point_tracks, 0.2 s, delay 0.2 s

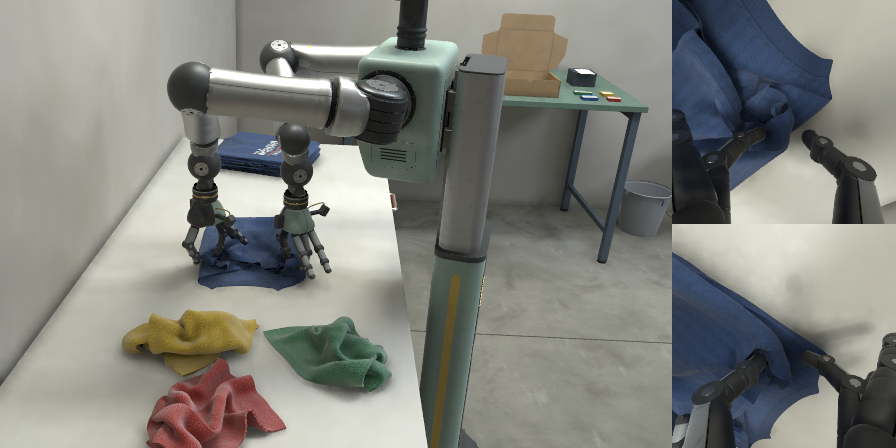R -103 88 1709, -5 91 41, 64 35 -69, 40, tips 0 -30 145, 23 103 129, 0 28 146, -23 99 132. L -317 74 1698, -5 91 40, -68 26 -69, 40, tips 0 30 145, 23 -103 129, 0 -29 146, -23 -103 129. Base. Camera 1625, 5 -91 -41
0: (294.5, 214.4, 1.659)
1: (286.2, 254.3, 1.729)
2: (300.6, 263.5, 1.688)
3: (0.000, -0.030, 0.145)
4: (0.023, 0.103, 0.129)
5: (0.000, 0.028, 0.146)
6: (-0.023, 0.099, 0.132)
10: (204.6, 208.1, 1.649)
11: (195.7, 256.9, 1.677)
12: (215.6, 249.6, 1.718)
13: (0.000, 0.030, 0.145)
14: (0.023, -0.103, 0.129)
15: (0.000, -0.029, 0.146)
16: (-0.023, -0.103, 0.129)
base: (0.000, 0.000, 0.000)

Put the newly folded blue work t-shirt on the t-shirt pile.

0: (294.4, 200.2, 1.645)
1: (286.0, 241.0, 1.715)
2: (300.5, 249.9, 1.674)
3: (0.000, -0.029, 0.145)
4: (0.023, 0.102, 0.129)
6: (-0.023, 0.103, 0.128)
10: (203.6, 200.9, 1.639)
11: (194.7, 250.1, 1.667)
12: (214.7, 242.9, 1.708)
16: (-0.023, -0.103, 0.130)
